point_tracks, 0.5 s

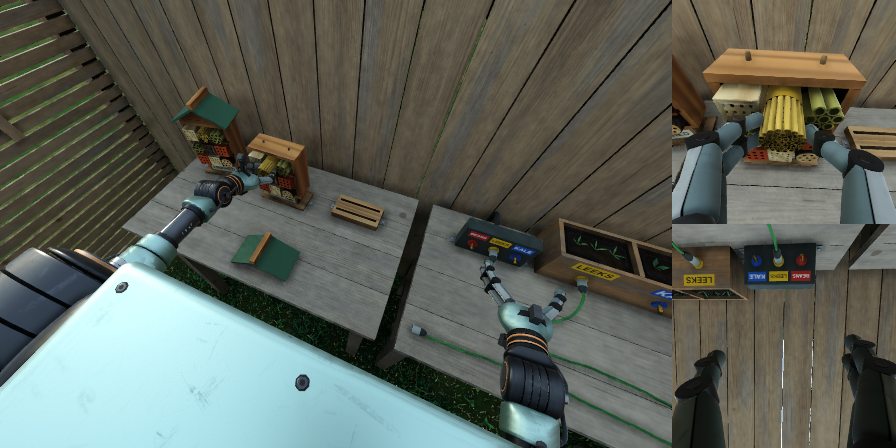R 414 129 571, 45 -55 71, -89 -34 31, 126, tips 0 -75 146, 12 74 147, -12 74 147. L -240 -179 866, 34 -42 84, 92 33 -21, 41, tips 0 29 145, 12 -30 147, -12 -29 146. Base. Camera 841, 0 -56 -83
0: (523.9, 325.2, 0.486)
1: (558.2, 294.5, 0.548)
2: (485.1, 268.0, 0.593)
3: (0.000, -0.075, 0.146)
4: (0.012, 0.074, 0.147)
5: (-0.012, 0.074, 0.147)
10: (241.2, 180.3, 0.765)
11: (272.0, 172.9, 0.860)
12: (256.3, 167.7, 0.872)
13: (0.000, 0.029, 0.145)
14: (0.012, -0.030, 0.147)
15: (-0.012, -0.029, 0.146)
base: (0.000, 0.000, 0.000)

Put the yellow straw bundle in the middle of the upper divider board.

0: (523.9, 325.5, 0.485)
1: (558.2, 294.7, 0.547)
2: (485.1, 268.1, 0.593)
10: (241.7, 179.8, 0.767)
11: (270.4, 171.7, 0.863)
12: (258.6, 167.9, 0.873)
13: (0.000, 0.005, 0.136)
14: (0.012, -0.010, 0.141)
15: (-0.012, -0.010, 0.141)
